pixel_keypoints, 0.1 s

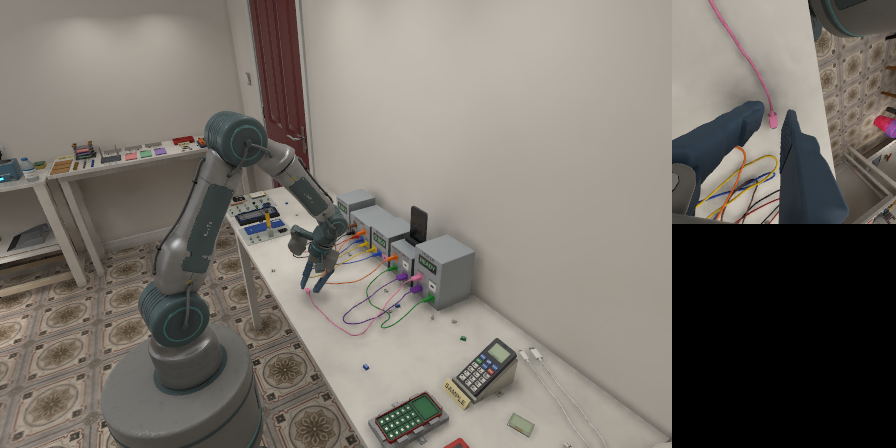R -94 190 1213, -33 80 50, -92 -38 0, 26. Base. Camera 776, -5 -88 -47

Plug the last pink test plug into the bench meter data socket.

R481544503476591502463584500 B500500500
